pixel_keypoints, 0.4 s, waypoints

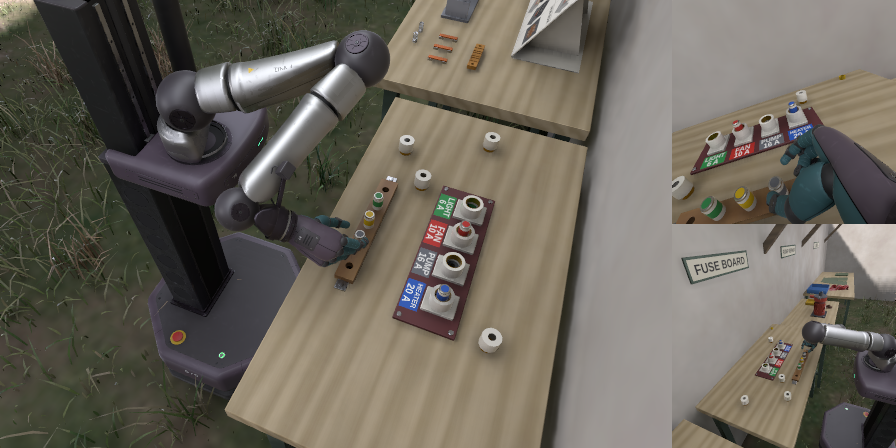R 35 18 965, 60 -6 80, 66 59 -46, 23, tips 15 20 124, 16 73 125, 6 43 74, -10 40 66, -21 39 59. Base. Camera 848, 0 -61 -79

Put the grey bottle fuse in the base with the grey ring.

R480521508511504506524521509t500502500i500498500m500500500r499500500l500500500 B500500500
